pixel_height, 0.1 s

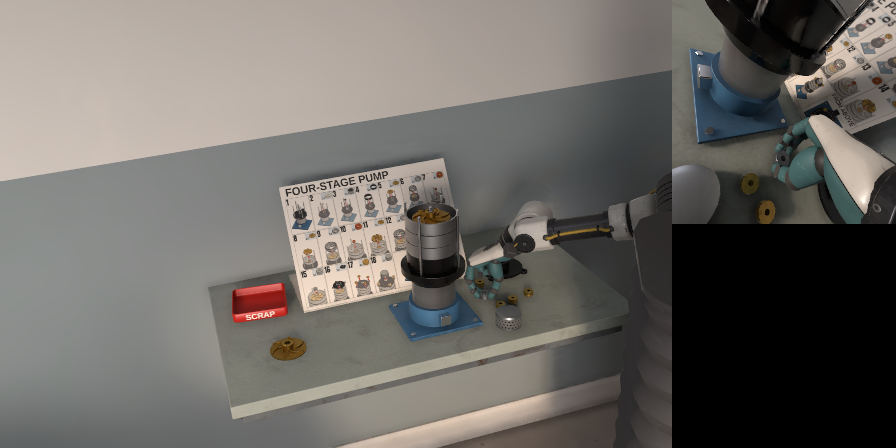R 270 866 1401, -1 100 0, -86 0 52, 16, tips 16 32 124, 24 61 125, 6 63 125, -10 43 56, -22 42 51. Base. Camera 880, -4 43 90, 100 9 0

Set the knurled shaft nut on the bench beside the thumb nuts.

R484292014500500500487t500499500i500501500m500501500r500499500l500500500
